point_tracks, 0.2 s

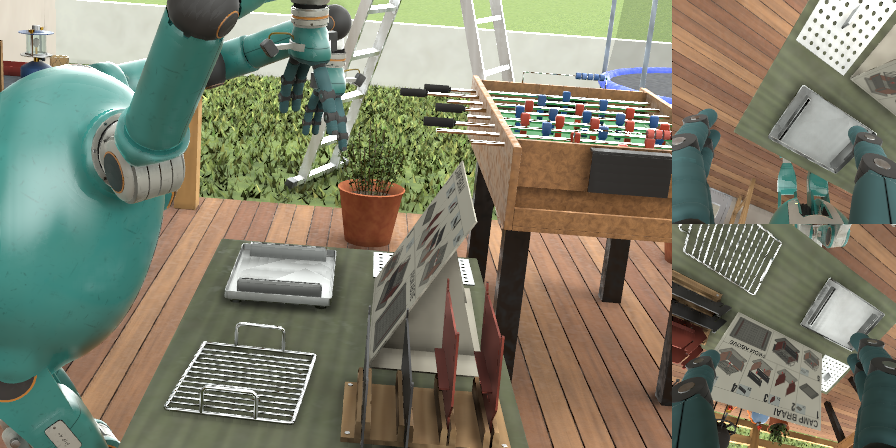R -42 -179 1681, -1 93 38, -49 -33 81, 126, tips 0 -75 146, 12 74 147, -12 74 147. L -21 -185 2151, -7 95 29, 46 29 -84, 126, tips 0 75 145, 12 -74 147, -12 -74 147. Base. Camera 708, 7 -96 -29
0: (309.1, 40.4, 1.635)
1: (330.8, 124.8, 1.622)
2: (289.0, 102.6, 1.739)
3: (0.000, -0.075, 0.146)
4: (0.012, 0.074, 0.147)
5: (-0.012, 0.074, 0.147)
10: (329.1, 77.5, 2.116)
11: (341.5, 142.4, 2.090)
12: (309.8, 127.3, 2.212)
13: (0.000, 0.075, 0.145)
14: (0.012, -0.074, 0.147)
15: (-0.012, -0.074, 0.147)
base: (0.000, 0.000, 0.000)

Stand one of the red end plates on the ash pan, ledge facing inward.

0: (326.2, 32.5, 1.601)
1: (353.7, 118.0, 1.595)
2: (307.5, 94.4, 1.710)
10: (329.2, 77.7, 2.116)
11: (341.5, 142.6, 2.090)
12: (309.9, 127.4, 2.212)
